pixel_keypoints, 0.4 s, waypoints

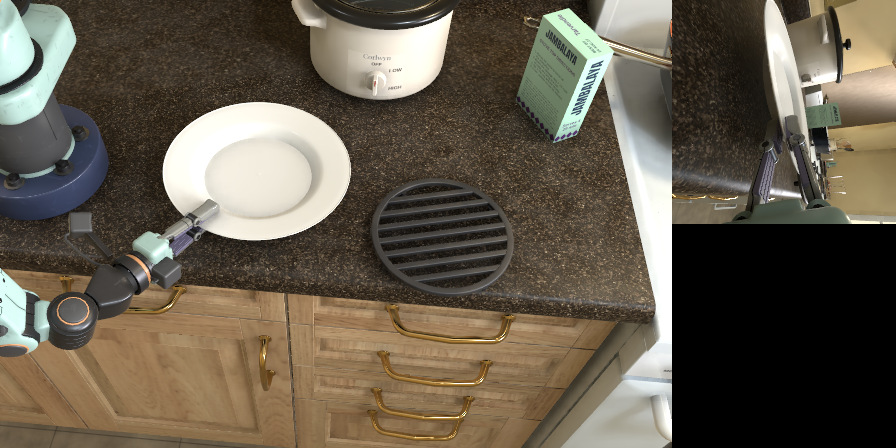R -157 -9 804, 56 -54 63, 12 -70 -71, 5. Camera 695, 2 -59 -81

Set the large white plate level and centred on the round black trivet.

R300561473375479470375460472
